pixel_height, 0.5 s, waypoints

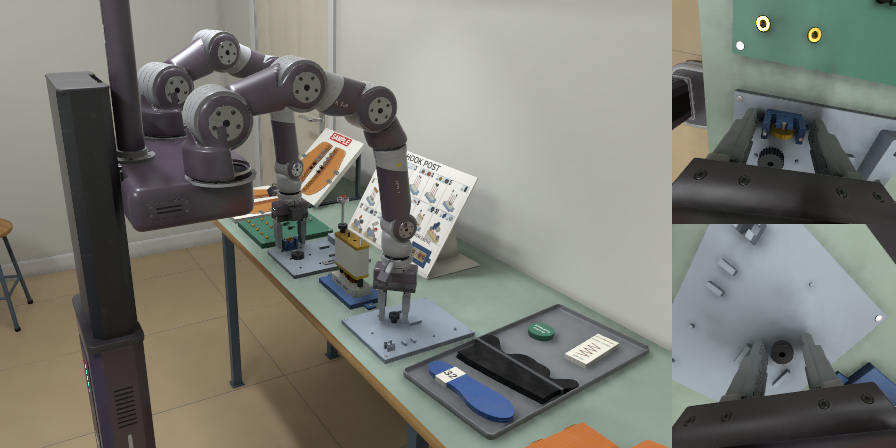R 136 711 1259, -1 100 0, -98 -1 20, 42. L -130 705 1678, -1 100 -1, 88 1 47, 62. Base. Camera 742, 0 36 93, 100 -1 0

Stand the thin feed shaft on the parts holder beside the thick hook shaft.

R393314031 L290191190500500500500 B500500500
